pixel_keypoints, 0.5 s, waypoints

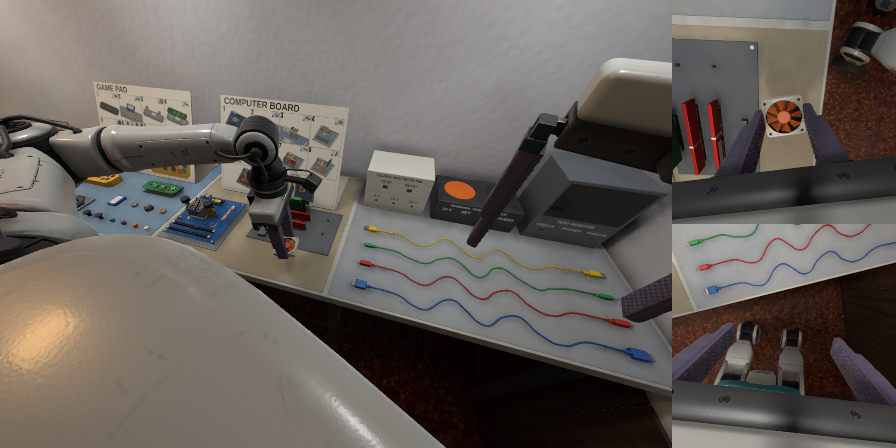R 220 42 232, 0 69 72, 79 44 -42, 128. L -121 48 538, 0 69 73, -9 72 -68, 50. Head 38 46. Camera 494, 0 -69 -73

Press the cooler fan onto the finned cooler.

R837406500636510500808624499 L397432537409505539418480523 E499500
